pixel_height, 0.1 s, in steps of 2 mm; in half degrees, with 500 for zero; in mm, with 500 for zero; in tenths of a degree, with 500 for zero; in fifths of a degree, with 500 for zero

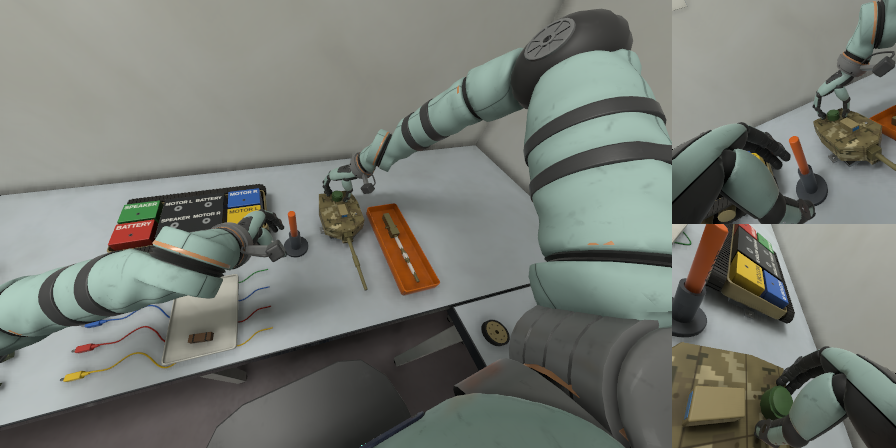R 33 460 463, 0 100 0, -90 0 44, 39, tips 13 13 105, 18 65 105, 4 65 105. L -87 372 246, 42 89 19, 27 8 -96, 47, tips 13 -10 104, 17 -69 106, 3 -69 105. Base. Head -22 43. Camera 1323, 5 79 61, 100 -6 0

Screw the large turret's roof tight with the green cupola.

R336195432500479500501t500500500i500500500m500500500 L279238476500500500501t500501500i500501500m500501500 B500500500
